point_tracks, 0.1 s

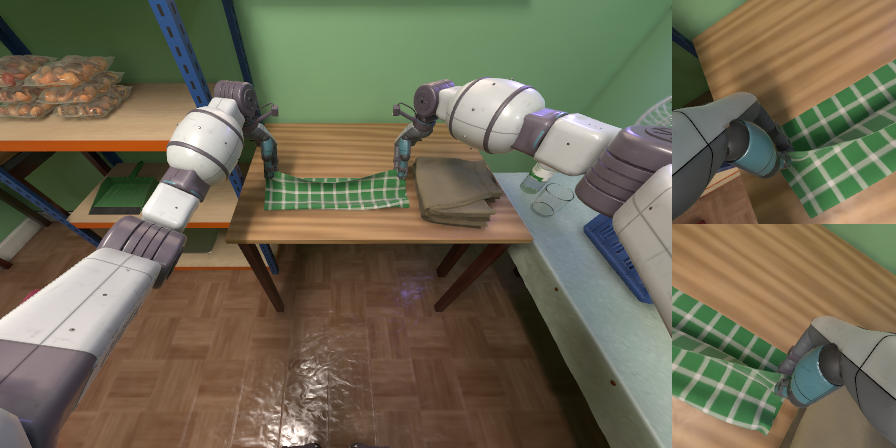R 222 -179 835, -9 93 37, -3 -37 93, 0, tips 21 47 153, 29 63 155, 5 56 152. L -223 -176 829, 8 93 37, -3 37 -93, 0, tips 20 -54 152, 32 -64 155, 3 -61 154. Base. Head 0 52. Camera 1385, 0 -62 -78
0: (405.5, 135.1, 0.791)
1: (399.6, 172.2, 0.826)
2: (398.0, 171.2, 0.844)
3: (0.021, 0.047, 0.153)
4: (0.029, 0.063, 0.155)
5: (0.005, 0.056, 0.152)
10: (263.7, 135.5, 0.785)
11: (269.6, 172.8, 0.820)
12: (271.2, 171.7, 0.839)
13: (0.020, -0.054, 0.152)
14: (0.032, -0.064, 0.155)
15: (0.003, -0.061, 0.154)
base: (0.000, 0.000, 0.000)
head: (0.001, 0.899)

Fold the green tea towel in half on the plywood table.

0: (405.6, 135.0, 0.792)
1: (399.8, 172.0, 0.826)
2: (398.2, 171.1, 0.844)
3: (0.026, 0.082, 0.136)
4: (0.028, 0.037, 0.142)
5: (0.007, 0.048, 0.147)
10: (263.8, 135.3, 0.786)
11: (269.4, 172.6, 0.820)
12: (271.0, 171.6, 0.838)
13: (0.026, -0.088, 0.135)
14: (0.028, -0.038, 0.143)
15: (0.007, -0.049, 0.147)
